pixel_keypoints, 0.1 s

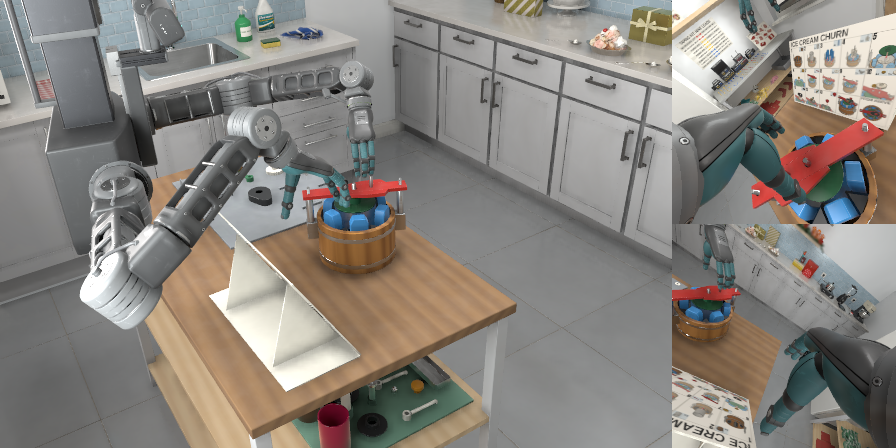R -46 -37 1321, 6 86 51, 89 -28 37, 96, tips 15 -12 123, 21 106 124, 4 106 125, -13 107 122. L 56 -158 1742, 4 85 52, -10 -52 85, 91, tips 15 6 125, 21 -100 126, 4 -100 126, -12 -100 122. Base. Camera 1035, -6 -86 -51

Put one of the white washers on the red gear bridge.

R471388500 L520343500518395498523421502t500500500i499499500m500506499r500502500
